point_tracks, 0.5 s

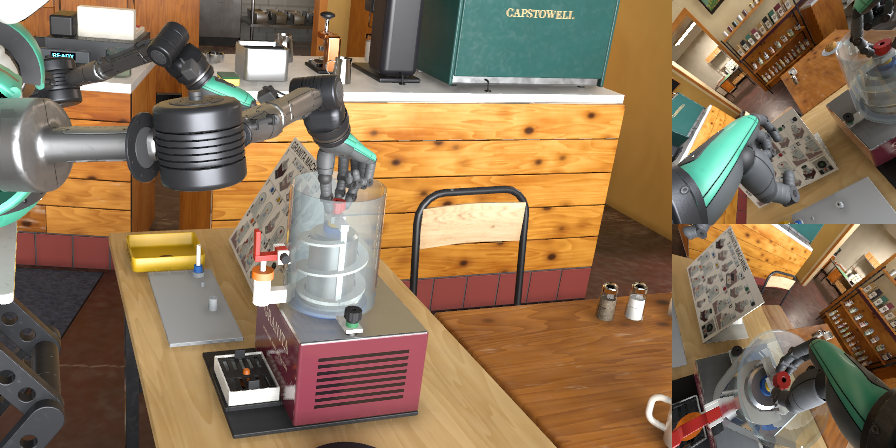R 0 -36 1357, -8 93 35, 54 -25 80, 23, tips 15 28 125, 24 66 126, 6 67 126, -10 40 66, -21 39 59. L -179 -143 1542, 4 92 39, -95 16 -28, 30, tips 16 -16 107, 16 -78 107, 6 -43 75, -10 -40 66, -21 -39 60. Base. Camera 790, 8 -93 -36
0: (341.2, 128.9, 1.314)
1: (327.5, 204.0, 1.339)
2: (342.0, 197.7, 1.374)
3: (0.015, 0.028, 0.125)
4: (0.024, 0.066, 0.126)
5: (0.006, 0.067, 0.126)
6: (-0.010, 0.040, 0.066)
7: (-0.021, 0.039, 0.059)
10: (232.2, 80.9, 1.495)
11: (224.6, 147.0, 1.535)
12: (251.1, 143.4, 1.549)
13: (0.016, -0.016, 0.107)
14: (0.016, -0.078, 0.107)
15: (0.006, -0.043, 0.075)
16: (-0.010, -0.040, 0.066)
17: (-0.021, -0.039, 0.060)
base: (0.000, 0.000, 0.000)

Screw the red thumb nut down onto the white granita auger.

0: (341.4, 129.3, 1.314)
1: (329.1, 202.3, 1.349)
2: (340.6, 200.0, 1.364)
3: (0.016, 0.041, 0.121)
4: (0.023, 0.059, 0.124)
5: (0.006, 0.059, 0.123)
6: (-0.010, 0.040, 0.063)
7: (-0.021, 0.039, 0.057)
10: (231.9, 80.8, 1.495)
11: (224.2, 146.9, 1.535)
12: (251.0, 143.3, 1.549)
15: (0.007, -0.044, 0.074)
17: (-0.021, -0.039, 0.059)
